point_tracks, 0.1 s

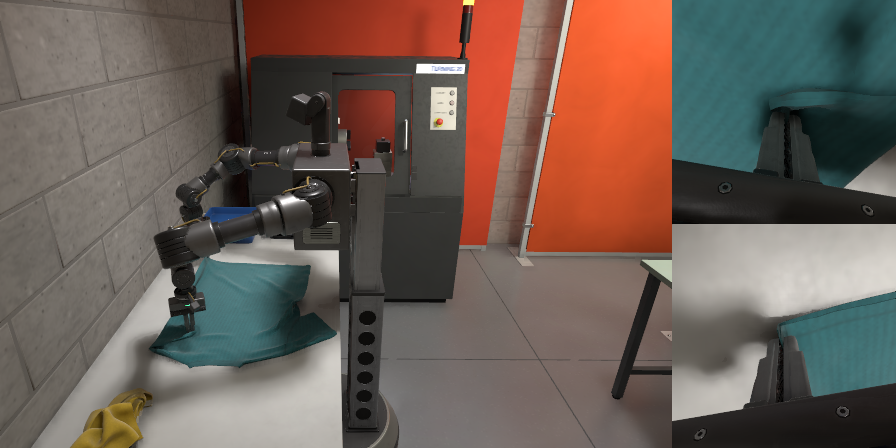R -564 134 1962, 19 90 38, 98 -18 -8, 2. L -489 352 1516, -1 92 39, -92 14 -36, 3. Base. Camera 934, 1 -92 -39
0: (196.8, 228.9, 1.916)
1: (202.9, 254.1, 1.962)
2: (207.9, 253.2, 1.961)
10: (185.3, 297.0, 1.470)
11: (186.0, 328.4, 1.512)
12: (193.1, 326.8, 1.521)
base: (0.000, 0.000, 0.000)

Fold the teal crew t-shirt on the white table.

0: (198.4, 227.7, 1.914)
1: (204.0, 253.1, 1.960)
2: (208.5, 252.4, 1.959)
10: (185.1, 293.7, 1.465)
11: (185.4, 325.3, 1.507)
12: (193.3, 323.7, 1.516)
